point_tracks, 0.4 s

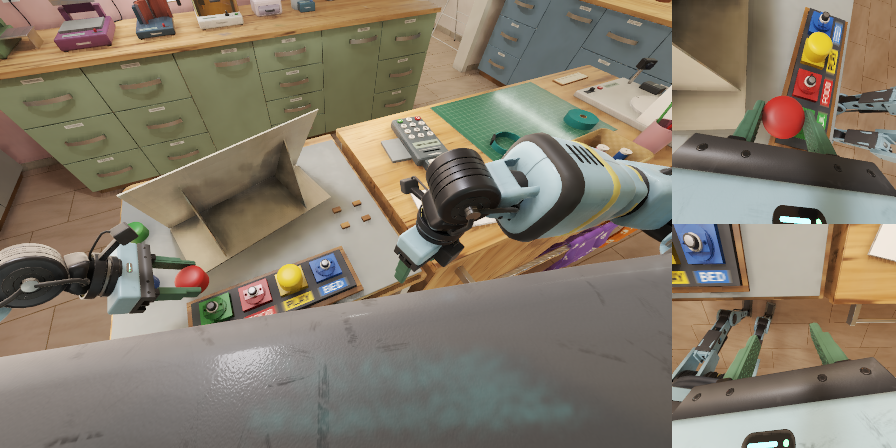R 151 77 481, -1 59 81, 82 -47 34, 70. L -288 107 503, 57 20 80, 46 73 -51, 53. Base. Head -9 54. Camera 599, 0 -59 -81
0: (435.8, 227.1, 0.384)
1: (397.8, 276.4, 0.465)
2: (431.3, 251.7, 0.496)
10: (111.9, 275.3, 0.407)
11: (192.3, 293.4, 0.484)
12: (186.1, 262.5, 0.521)
base: (0.000, 0.000, 0.000)
head: (-0.157, 0.944)

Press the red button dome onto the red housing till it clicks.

0: (435.8, 227.0, 0.384)
1: (397.8, 276.3, 0.466)
2: (431.3, 251.6, 0.497)
10: (163.2, 265.4, 0.423)
11: (228.7, 294.8, 0.487)
12: (230.7, 265.3, 0.523)
